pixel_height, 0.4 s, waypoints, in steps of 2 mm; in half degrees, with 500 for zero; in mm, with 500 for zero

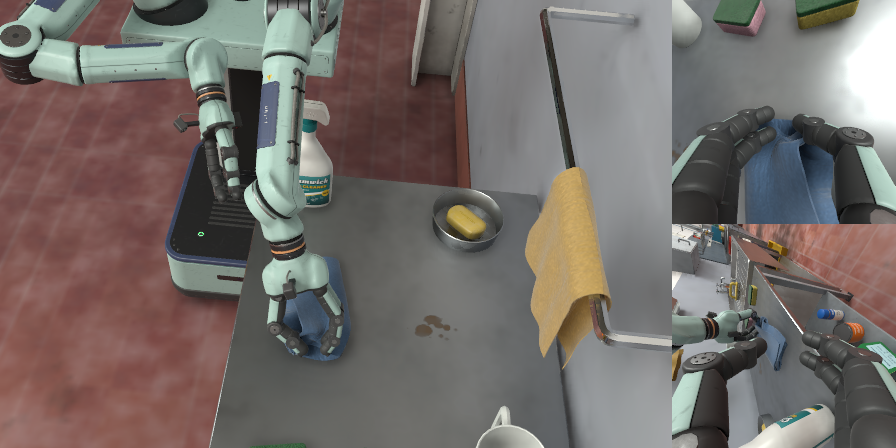R -156 1051 969, 26 47 -84, -22 88 42, 44, tips 0 -34 177, 15 33 178, -15 33 178. L 16 1110 653, 26 84 -49, -97 23 -11, 22, tips 0 23 177, 15 -21 178, -15 -22 178. Camera 2033, 4 77 64, 100 -5 0

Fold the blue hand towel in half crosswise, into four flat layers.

R248205491515478505483t500507500i500493500m500493500 L313342461500500500499t500501500i500500500m500501500
